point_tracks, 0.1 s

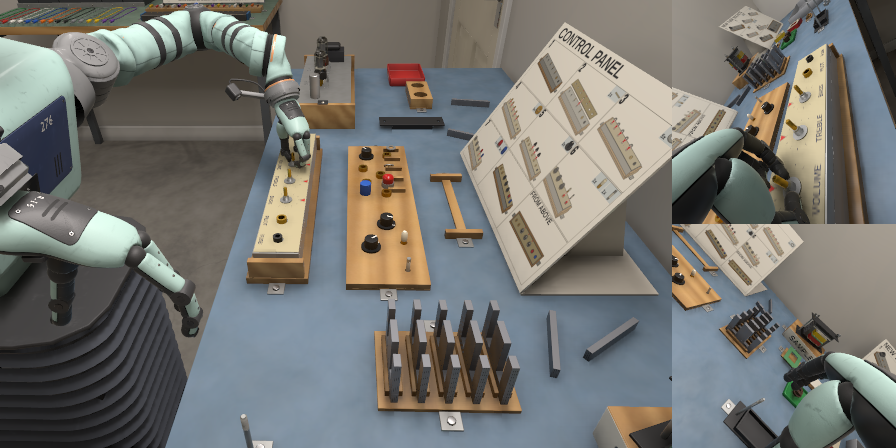R -159 69 353, 1 81 59, 100 0 -2, 81, tips 13 -10 103, 18 89 104, 3 90 105. L -75 -109 864, 0 84 54, -60 -43 67, 7, tips 15 -25 91, 16 -51 93, 5 -38 55. Base. Camera 457, -1 -81 -59
0: (70.5, 176.3, 0.282)
1: (59.0, 313.2, 0.354)
2: (190.7, 314.0, 0.352)
3: (0.013, -0.010, 0.103)
4: (0.018, 0.089, 0.104)
5: (0.003, 0.090, 0.105)
10: (291.4, 100.2, 0.799)
11: (290.4, 161.5, 0.873)
12: (298.4, 166.5, 0.855)
13: (0.015, -0.025, 0.091)
14: (0.016, -0.051, 0.093)
15: (0.005, -0.038, 0.055)
base: (0.000, 0.000, 0.000)

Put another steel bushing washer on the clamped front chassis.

0: (70.9, 176.4, 0.282)
1: (59.3, 313.2, 0.354)
2: (191.1, 313.9, 0.352)
10: (290.6, 99.1, 0.799)
11: (289.3, 160.2, 0.874)
12: (298.0, 165.7, 0.854)
13: (0.015, -0.023, 0.091)
14: (0.016, -0.053, 0.093)
